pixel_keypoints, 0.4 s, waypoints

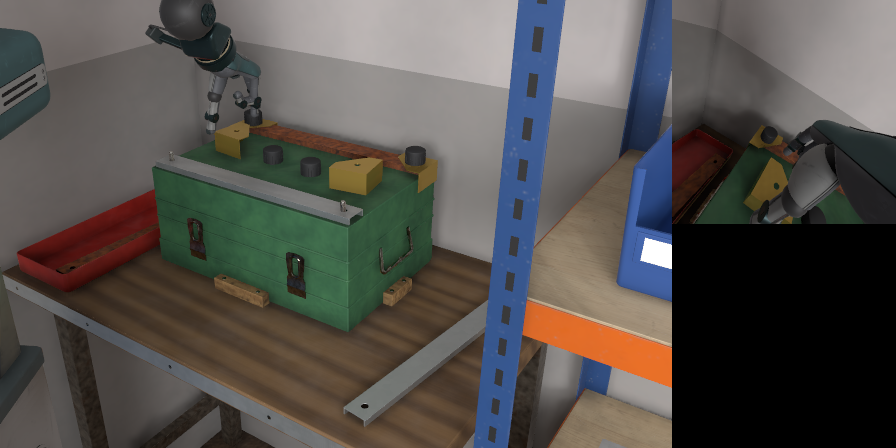R -168 -178 1242, -11 81 58, 65 -38 66, 57, tips 15 -5 124, 15 92 126, 6 44 74. Base. Camera 634, -1 -89 -46

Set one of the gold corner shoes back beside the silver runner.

R403254506385363508416345504t499506500i500499500m500500500 B500500500
